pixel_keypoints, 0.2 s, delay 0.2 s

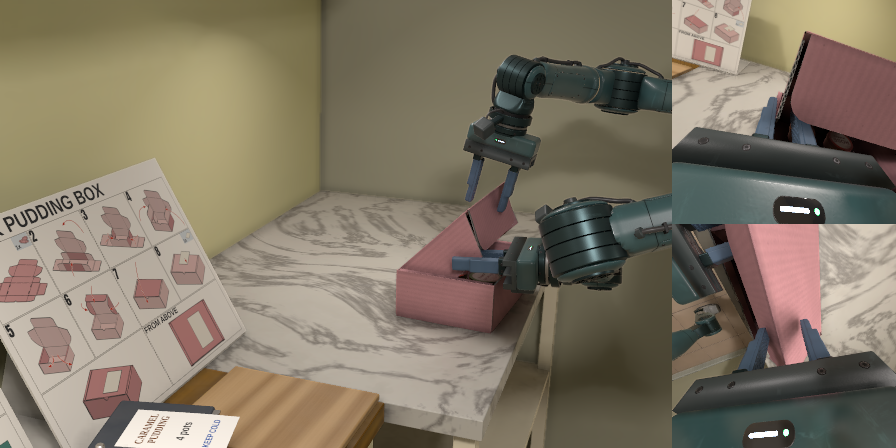R 252 -42 1435, -20 91 36, -89 -32 33, 45. L 198 57 1349, -93 -3 36, 35 -31 89, 20. Base. Camera 549, 1 -96 -29

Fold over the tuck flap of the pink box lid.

R666365502663474503629457502 L719557491643545492638558492 B500500500
